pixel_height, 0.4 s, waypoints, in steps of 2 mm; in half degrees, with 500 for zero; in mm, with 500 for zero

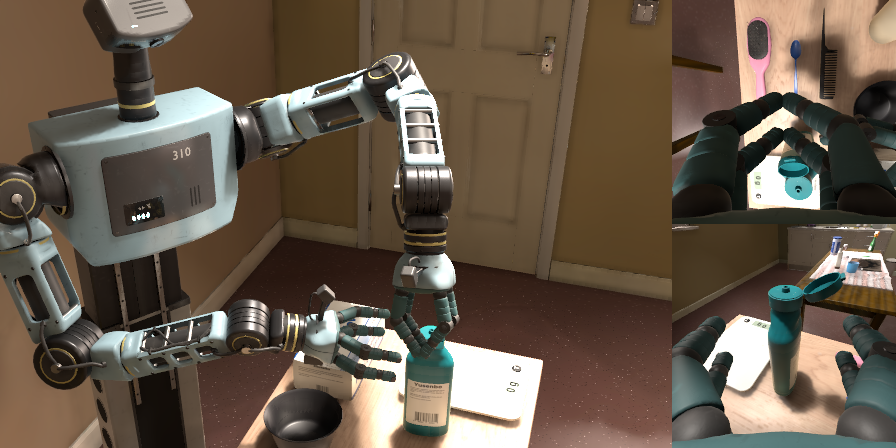R 74 732 985, 97 21 8, 9 0 -100, 101, tips 19 -58 131, 19 59 132, -19 59 132, -19 -59 132. L 121 650 873, -1 94 -35, -93 12 35, 0, tips 19 5 131, 19 -8 131, -19 -7 131, -19 6 131. Camera 1795, 0 46 89, 100 1 0

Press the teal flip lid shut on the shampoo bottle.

R409363510500500500478t500512499i500489499m500489499r500511499 L423366551t500497499i500505498m500504499r500495498
